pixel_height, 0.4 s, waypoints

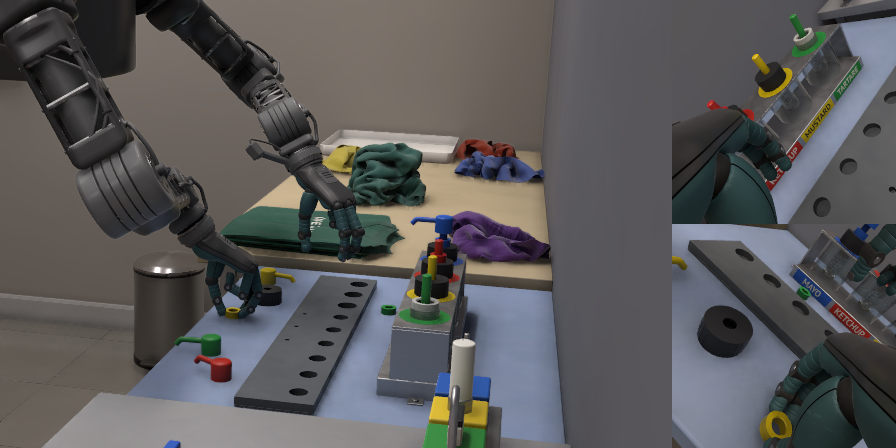R -153 542 1639, 0 100 0, 100 0 8, 19, tips 15 29 124, 24 63 125, 7 62 126, -10 43 56. L 0 431 1640, 1 100 0, -81 0 58, 64, tips 15 -7 124, 24 -87 126, 6 -87 125, -10 -40 66. Base. Camera 559, 1 23 97, 100 -4 0

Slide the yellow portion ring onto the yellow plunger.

R246289055500500500486t501514496i499493498m499492497r500500500 L288259088500531500499t500500500m500500500r500500500 B500500500
